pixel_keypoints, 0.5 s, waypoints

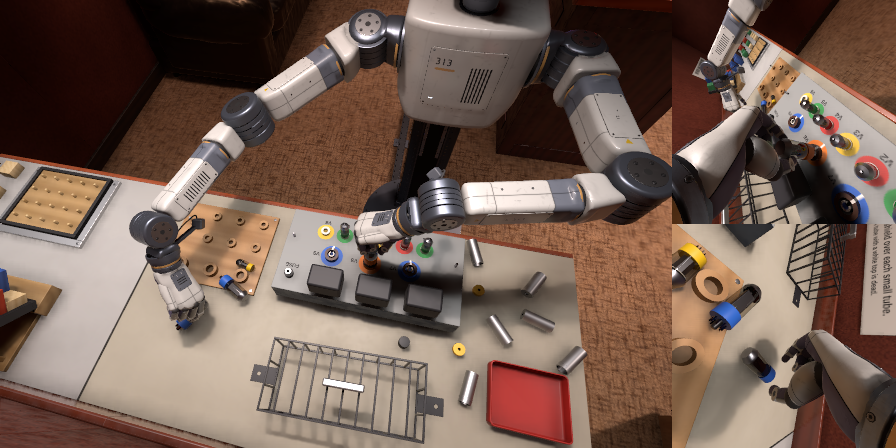R -356 200 816, -40 67 63, 76 62 -18, 27, tips 15 18 124, 15 75 125, 7 44 74, -10 40 66, -22 39 59. L 78 51 763, -1 62 78, 94 27 -20, 15, tips 15 -26 124, 15 -67 125, 6 -45 63, -10 -43 56, -22 -42 51. Base. Camera 854, -4 -47 -88

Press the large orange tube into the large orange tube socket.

R355582500t501500500i500500500m500500500r500500500l500500499 L540483510539537511530534507t500489498i502511497m500500500r500500500l501501501 B499500500
